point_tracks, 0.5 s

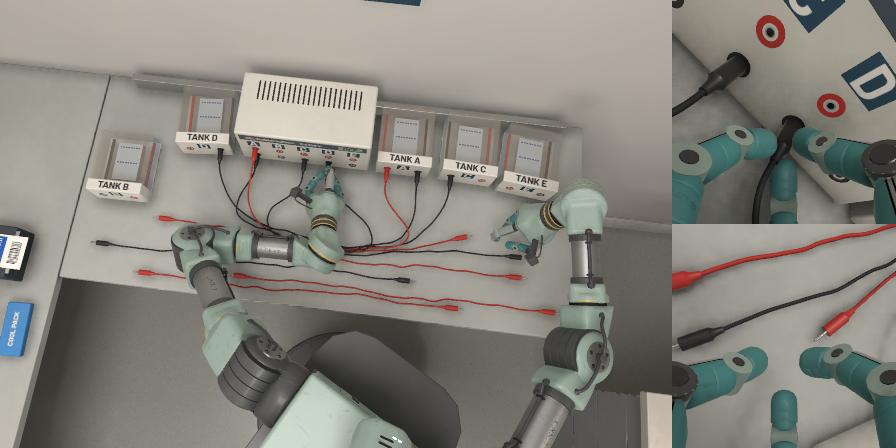R 389 29 1187, -33 29 90, -60 -80 4, 25, tips 0 -21 147, 17 10 146, -18 11 147. L -22 -121 1272, 3 -78 63, 24 -60 -76, 13, tips 0 15 146, 12 -7 146, -12 -7 146. Base. Camera 1242, 0 -25 -97
0: (540.0, 220.4, 1.079)
1: (510.0, 243.6, 1.186)
2: (498.0, 227.9, 1.188)
3: (0.000, -0.021, 0.147)
4: (0.017, 0.010, 0.146)
5: (-0.018, 0.011, 0.147)
10: (323.8, 211.3, 1.197)
11: (327.5, 169.6, 1.259)
12: (324.5, 178.6, 1.284)
13: (0.000, 0.015, 0.146)
14: (0.012, -0.007, 0.146)
15: (-0.012, -0.007, 0.146)
base: (0.000, 0.000, 0.000)

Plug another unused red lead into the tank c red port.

0: (545.2, 228.3, 1.069)
1: (514.6, 243.9, 1.183)
2: (500.5, 231.5, 1.176)
4: (0.018, 0.010, 0.146)
10: (334.7, 218.3, 1.125)
11: (349.4, 176.1, 1.190)
12: (342.4, 188.7, 1.223)
13: (0.000, 0.021, 0.147)
14: (0.018, -0.010, 0.147)
15: (-0.019, -0.011, 0.147)
